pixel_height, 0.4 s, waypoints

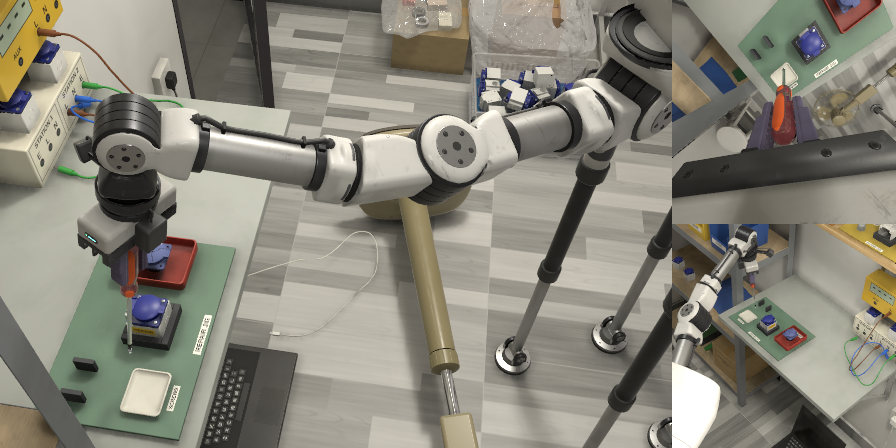R -252 791 545, -18 98 -5, 56 15 82, 22. Base. Camera 1066, 0 79 61, 100 0 0

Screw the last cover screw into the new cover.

R123227283508469500478 B500500500
